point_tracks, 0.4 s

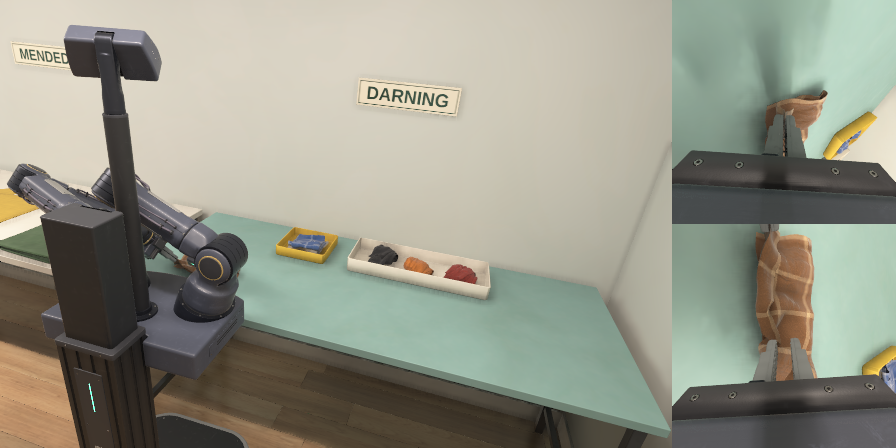R -484 145 1574, -11 49 87, 37 -79 49, 16. L -634 132 1653, 52 60 61, 36 -80 48, 2. Base. Camera 861, 8 -92 -40
0: (199.5, 247.8, 1.470)
1: (202.3, 266.0, 1.565)
2: (207.3, 257.9, 1.583)
10: (148.3, 239.2, 1.579)
11: (174.0, 254.5, 1.658)
12: (170.9, 259.3, 1.648)
base: (0.000, 0.000, 0.000)

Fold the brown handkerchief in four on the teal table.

0: (202.9, 237.2, 1.456)
1: (203.8, 260.2, 1.538)
2: (210.0, 253.2, 1.560)
10: (148.4, 239.2, 1.580)
11: (174.2, 254.3, 1.659)
12: (170.9, 259.5, 1.647)
